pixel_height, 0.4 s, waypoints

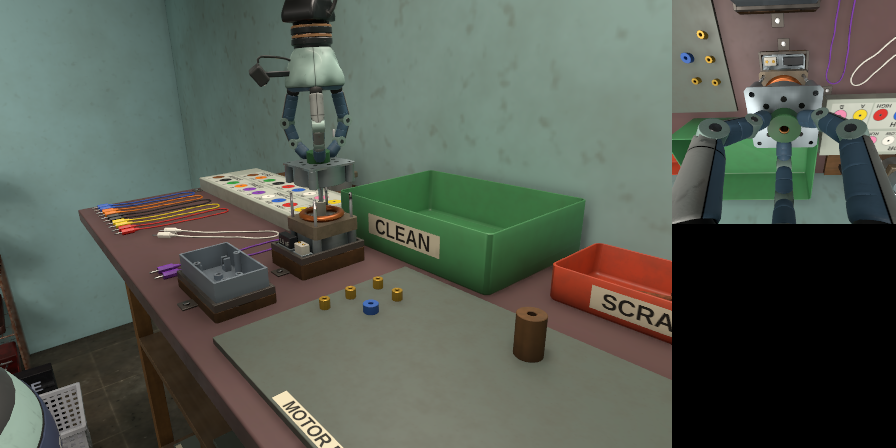R -32 118 726, 0 100 -1, -7 1 100, 31, tips 0 -24 146, 21 12 146, -19 11 146. Base. Camera 300, -1 31 95, 100 5 0

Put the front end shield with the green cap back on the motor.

R318155173500500500486t500514494i484491492m516490492
